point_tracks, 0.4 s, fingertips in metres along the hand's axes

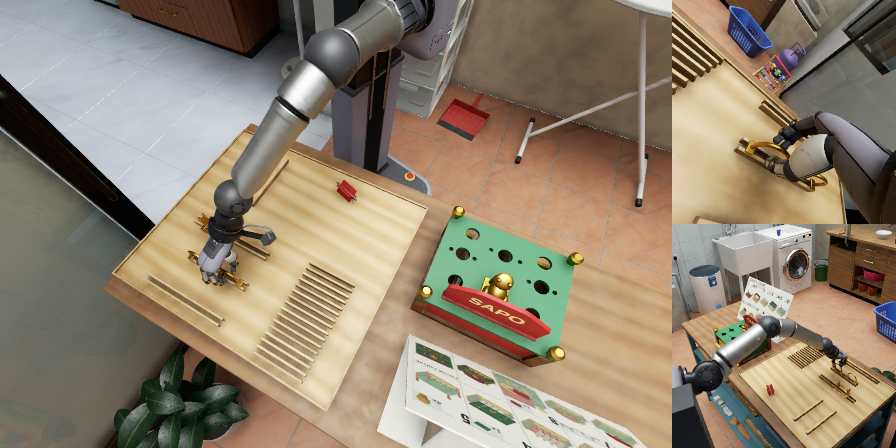R -239 108 737, 4 48 87, -68 65 -34, 20, tips 13 23 104, 20 55 106, 5 55 105, -9 34 55. Base. Camera 748, -3 -48 -88
0: (205.9, 249.7, 0.632)
1: (233.3, 266.1, 0.744)
2: (219.0, 278.9, 0.730)
3 thumb: (0.013, 0.023, 0.104)
4 index: (0.020, 0.055, 0.106)
5 middle: (0.005, 0.055, 0.105)
6 ring: (-0.009, 0.034, 0.055)
base: (0.000, 0.000, 0.000)

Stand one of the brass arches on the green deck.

0: (205.8, 249.9, 0.633)
1: (231.4, 267.8, 0.743)
2: (220.8, 277.3, 0.733)
3 thumb: (0.013, 0.028, 0.104)
4 index: (0.020, 0.048, 0.106)
5 middle: (0.005, 0.050, 0.105)
